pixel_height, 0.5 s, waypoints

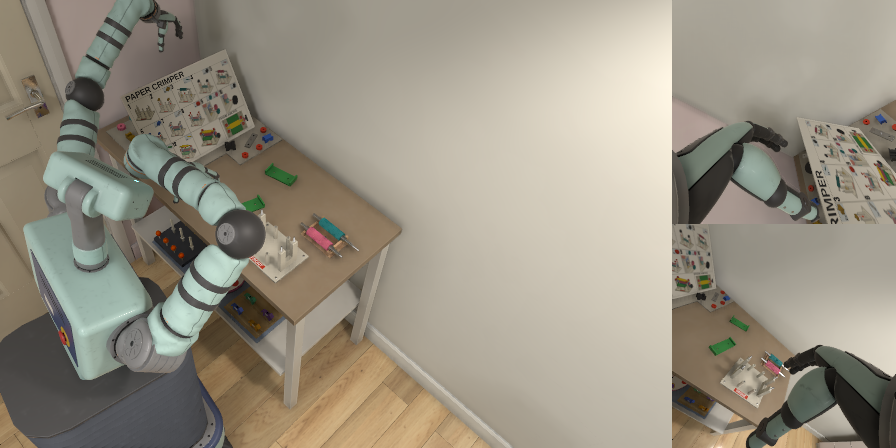R -247 990 869, 0 100 0, 79 0 61, 81, tips 13 -10 103, 18 89 104, 3 90 105. L -408 963 1433, 0 100 0, -42 0 -91, 75, tips 13 5 104, 20 -80 106, 5 -84 105. Base. Camera 1363, 7 78 62, 100 -9 0

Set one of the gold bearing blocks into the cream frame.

R194190373 L169040400500500500459t500478500i500520499m500523500
